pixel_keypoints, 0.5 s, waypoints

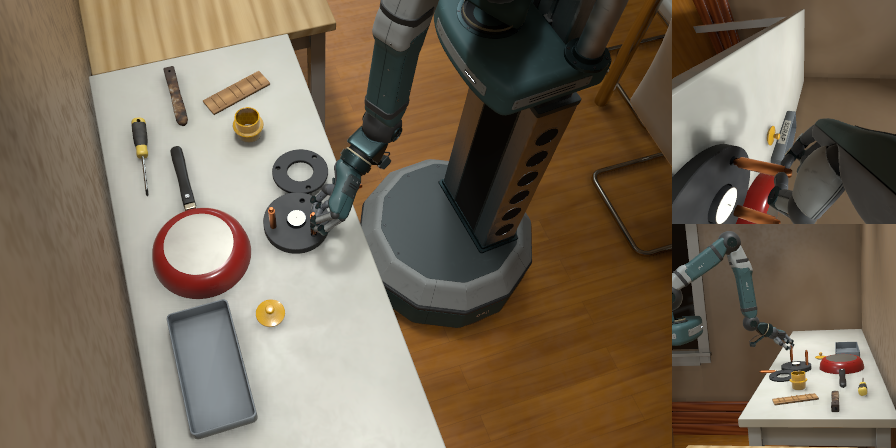R -54 -11 1398, -75 38 54, 2 83 -56, 2, tips 17 35 106, 18 58 108, 7 45 63. Base. Camera 1293, 2 -50 -87

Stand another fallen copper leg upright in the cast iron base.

R518456505472487503472497506t503517490i503483489m500500500 B500500500
